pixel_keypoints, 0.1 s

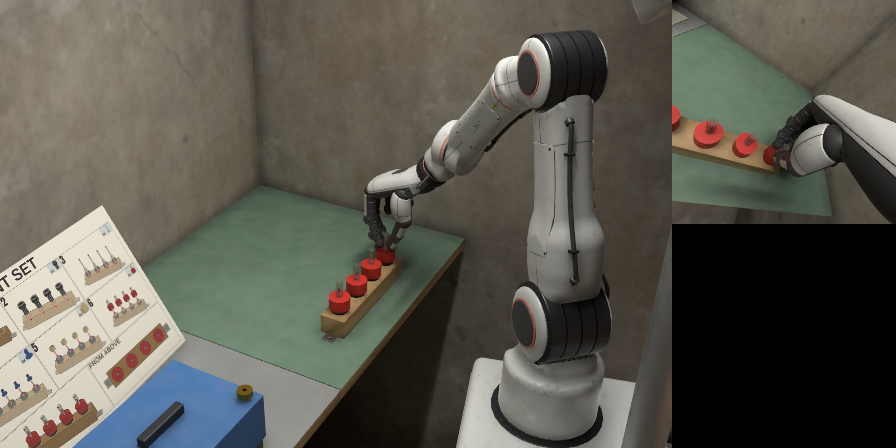R 106 33 1689, -3 84 54, -73 -39 56, 2, tips 21 53 177, 33 77 178, 9 76 178, -14 60 82, -31 58 75. Base. Camera 959, -1 -87 -49

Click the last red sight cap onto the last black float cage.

R553454502552530503546526501t501510497i499496498m500495498r500501498l500501498 B500500500
